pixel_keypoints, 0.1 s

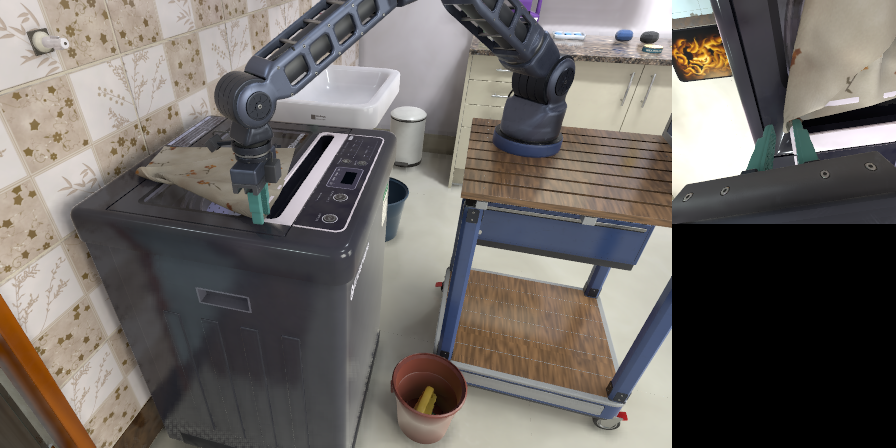R -146 -22 826, 2 83 56, 19 -56 81, 25. Camera 1391, -1 -83 -56

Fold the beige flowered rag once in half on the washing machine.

R417386494420481491429461497
